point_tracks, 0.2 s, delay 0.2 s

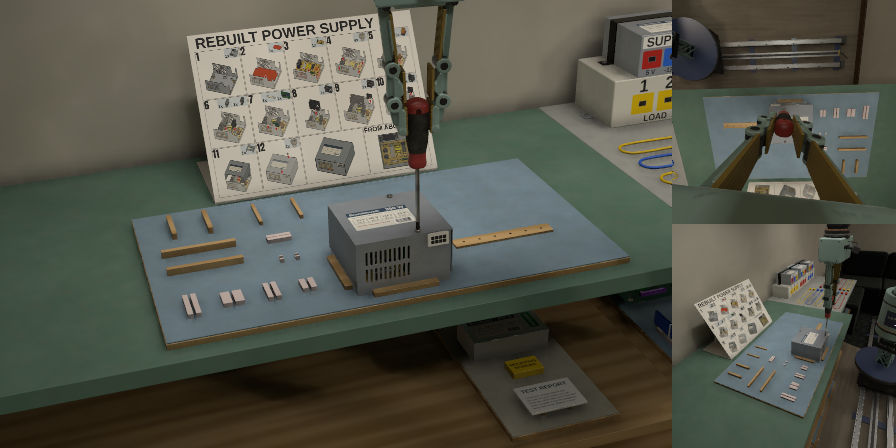R 111 -151 1444, 5 89 46, -99 10 -9, 30. Base. Camera 816, -3 -89 -46
0: (414.9, 28.4, 1.389)
1: (434.0, 111.6, 1.446)
2: (397.9, 114.9, 1.442)
base: (0.000, 0.000, 0.000)

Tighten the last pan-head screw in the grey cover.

0: (414.4, 29.4, 1.392)
1: (428.2, 116.7, 1.436)
2: (401.7, 112.1, 1.456)
